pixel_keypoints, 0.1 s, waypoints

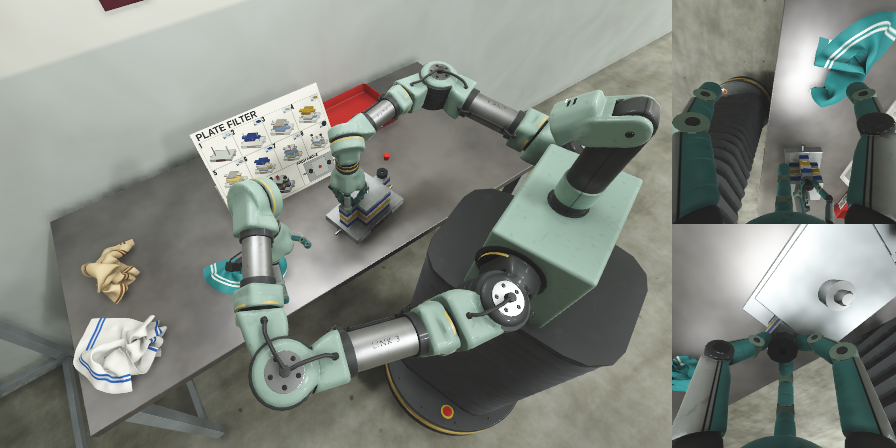R 36 -61 999, 5 56 83, 83 44 -35, 25, tips 0 -24 147, 17 12 146, -13 11 145. L -129 96 798, 5 57 82, -95 -22 21, 142, tips 0 82 147, 71 -41 147, -71 -41 147. Base. Camera 913, -5 -57 -82

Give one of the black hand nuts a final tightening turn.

R511425501504461502519473499t500496500i503501500m497502500 L433519500412548500476572501 B500500500
